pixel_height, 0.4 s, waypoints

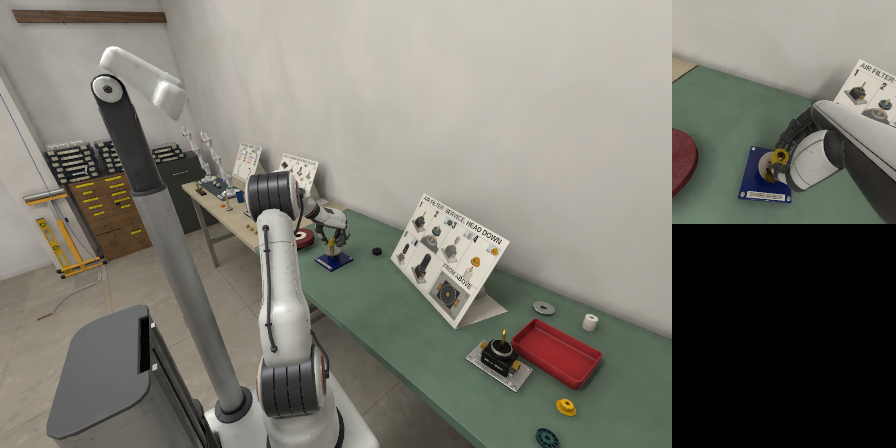R -79 606 1085, -8 97 23, 92 -1 38, 22, tips 21 44 176, 30 88 178, 5 85 177, -18 81 173, -40 84 155. Base. Camera 715, -4 44 89, 100 10 0

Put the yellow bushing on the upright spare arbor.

R331242092500500500485t503515496i499485495m500498499r500500500 B500500500
